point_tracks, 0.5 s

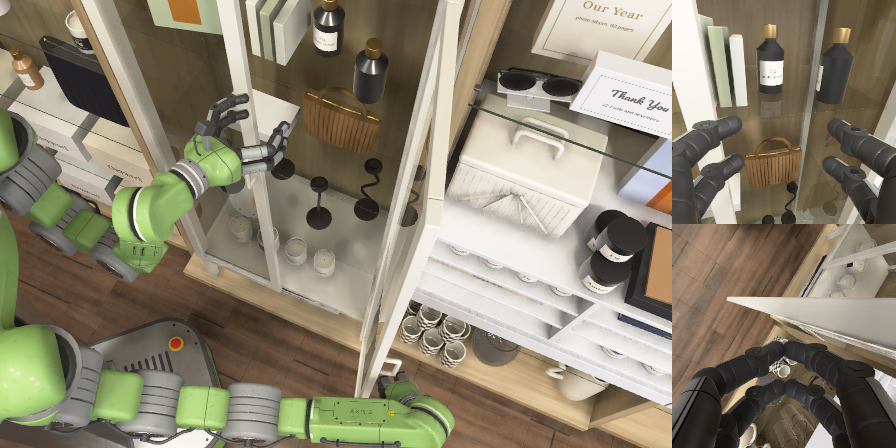R 118 360 1336, -16 4 99, -18 -98 1, 0, tips 19 -6 146, 18 7 146, -18 7 146, -18 -6 146. L -122 -168 1018, 61 -61 50, 78 56 -27, 69, tips 18 43 146, 18 -43 146, -18 -43 146, -18 43 146. Camera 2237, 3 -43 -90
0: (405.4, 404.6, 1.218)
1: (390.8, 395.3, 1.336)
2: (389.2, 386.1, 1.336)
3: (0.019, -0.006, 0.146)
4: (0.018, 0.007, 0.146)
5: (-0.018, 0.007, 0.146)
6: (-0.018, -0.006, 0.146)
10: (208.6, 161.8, 0.958)
11: (281.6, 134.8, 1.006)
12: (240.5, 106.7, 1.030)
13: (0.018, 0.043, 0.146)
14: (0.018, -0.043, 0.146)
15: (-0.018, -0.043, 0.146)
16: (-0.018, 0.043, 0.146)

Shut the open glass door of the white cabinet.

0: (352.3, 384.3, 1.243)
1: (344.9, 374.5, 1.362)
2: (341.0, 366.4, 1.361)
3: (0.019, -0.004, 0.144)
4: (0.018, 0.004, 0.144)
5: (-0.018, 0.004, 0.144)
6: (-0.018, -0.003, 0.144)
10: (160.7, 172.4, 1.016)
11: (224.6, 137.4, 1.073)
12: (181.2, 118.0, 1.092)
